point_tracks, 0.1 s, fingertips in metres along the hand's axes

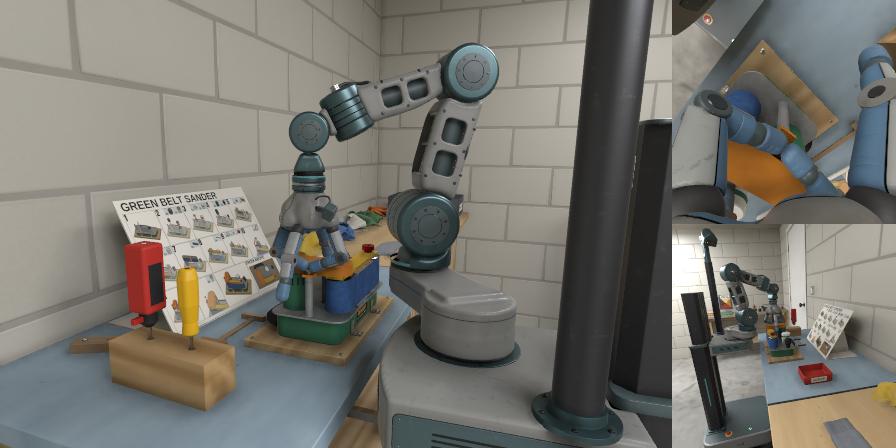R -50 99 805, -1 99 16, -93 -7 35, 1, tips 0 -10 127, 103 0 154, 0 10 127, -102 0 153. Base. Camera 370, 1 -99 -17
0: (307.7, 212.2, 0.786)
1: (312.9, 277.5, 0.801)
2: (302.6, 276.3, 0.809)
3 thumb: (0.000, -0.010, 0.127)
4 index: (0.103, 0.000, 0.154)
5 middle: (0.000, 0.010, 0.127)
6 ring: (-0.102, 0.000, 0.153)
base: (0.000, 0.000, 0.000)

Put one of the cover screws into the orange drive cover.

0: (307.7, 212.2, 0.786)
1: (313.0, 277.6, 0.801)
2: (302.6, 276.3, 0.809)
3 thumb: (0.000, -0.011, 0.127)
4 index: (0.102, 0.000, 0.154)
5 middle: (0.000, 0.011, 0.127)
